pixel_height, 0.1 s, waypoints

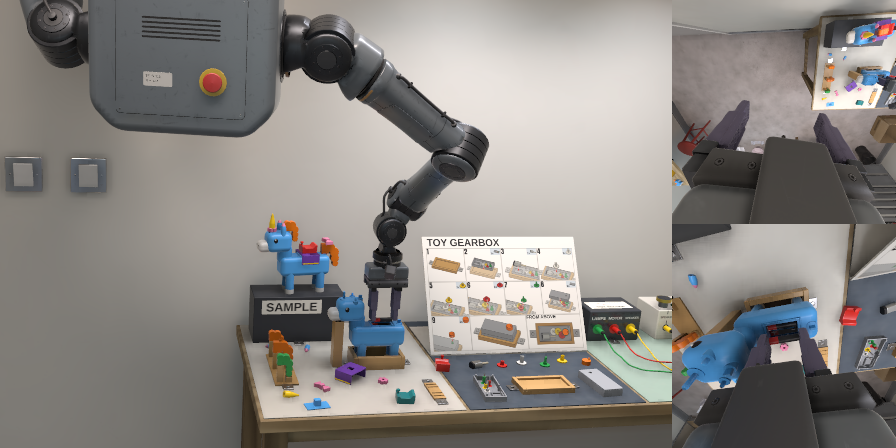R 152 710 1928, 0 100 0, 98 0 20, 42. L -356 247 1919, 0 100 0, 100 0 -3, 94. Base. Camera 838, 1 25 97, 100 -6 0

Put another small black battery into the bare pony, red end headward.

R382313129500500500492 L167105591 B500500500
